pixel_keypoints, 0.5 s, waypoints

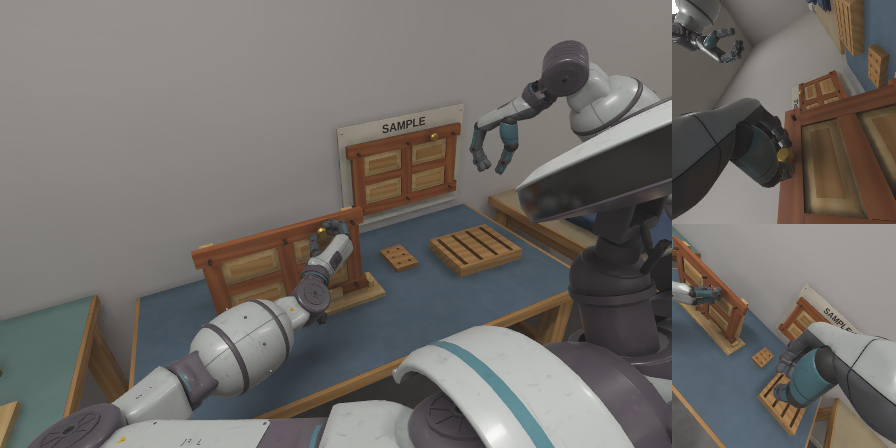R 382 -146 936, 9 86 50, -63 -33 70, 20, tips 21 38 154, 34 78 155, 9 78 155. L -36 26 1027, -36 -43 83, -83 55 -8, 23, tips 22 -35 153, 33 -79 154, 9 -78 153. Base. Camera 1610, -9 -86 -50

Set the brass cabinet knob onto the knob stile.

R660336501663414498646407503t500500500i500500500m500500500 L503543500481513497491512505t501487497i499509497m500503499 B500500500
